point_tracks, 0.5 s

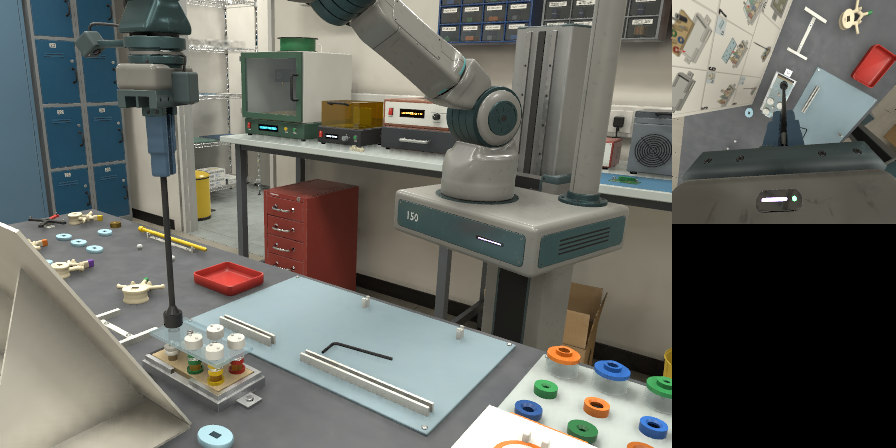R -214 -73 676, -1 96 27, 13 -26 96, 7. Camera 385, 2 -96 -27
0: (155.7, 64.4, 0.644)
1: (158.0, 166.5, 0.663)
2: (167.4, 163.0, 0.689)

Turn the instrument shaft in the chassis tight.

0: (155.6, 63.7, 0.643)
1: (153.6, 164.5, 0.672)
2: (170.4, 163.8, 0.679)
